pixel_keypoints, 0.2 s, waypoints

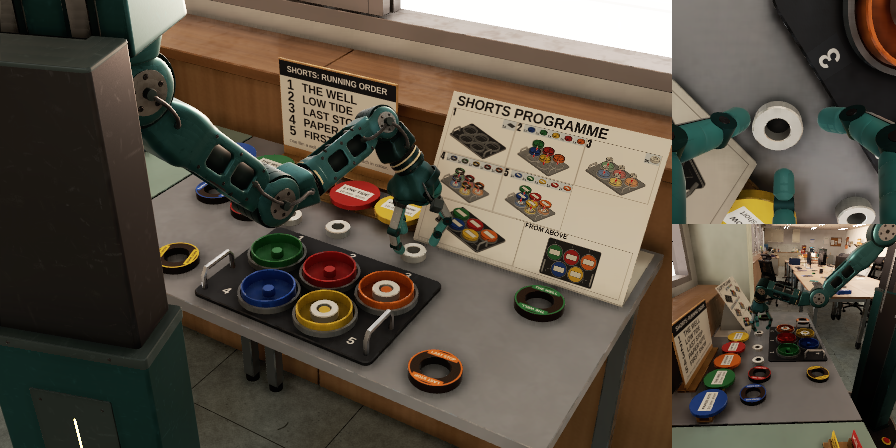R 145 26 1661, 1 85 53, -99 -7 14, 62, tips 0 -39 152, 34 20 152, -34 20 153. Base. Camera 954, -2 -85 -53

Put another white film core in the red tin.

R578439506596522506556519506t500500500i499500500m501500500 B500500500
